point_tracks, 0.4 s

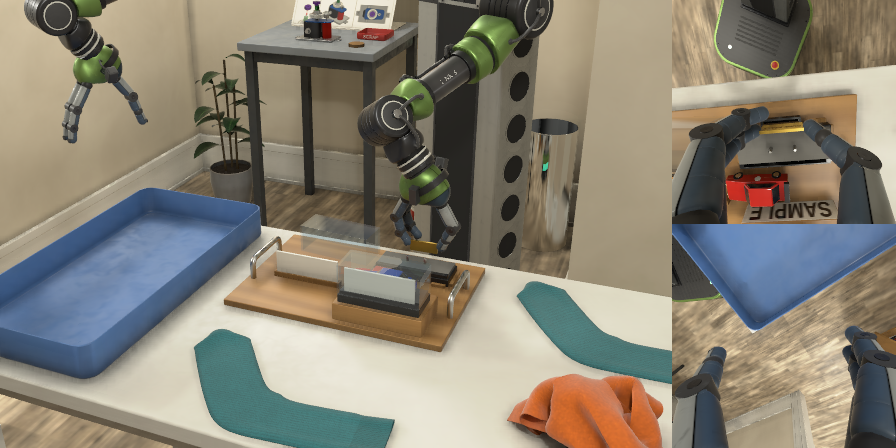R -439 -189 1562, 2 90 43, -77 28 -57, 126, tips 0 -75 146, 12 74 147, -12 74 147. L 161 27 1454, 10 80 59, 83 27 -50, 41, tips 0 30 146, 12 -25 146, -12 -33 147. Base. Camera 705, -2 -91 -42
0: (96.2, 62.2, 1.511)
1: (140.0, 116.3, 1.604)
2: (68.8, 132.8, 1.521)
3: (0.000, -0.075, 0.146)
4: (0.012, 0.074, 0.147)
5: (-0.012, 0.074, 0.147)
10: (423.4, 182.1, 1.382)
11: (440.9, 242.9, 1.438)
12: (410.6, 233.3, 1.469)
13: (0.000, 0.030, 0.146)
14: (0.012, -0.025, 0.146)
15: (-0.012, -0.033, 0.147)
base: (0.000, 0.000, 0.000)

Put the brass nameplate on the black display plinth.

0: (96.5, 62.2, 1.512)
1: (140.2, 116.2, 1.604)
2: (68.9, 132.7, 1.521)
10: (423.4, 184.4, 1.385)
11: (437.0, 243.9, 1.444)
12: (414.1, 236.7, 1.467)
13: (0.000, 0.024, 0.145)
14: (0.012, -0.024, 0.146)
15: (-0.012, -0.024, 0.146)
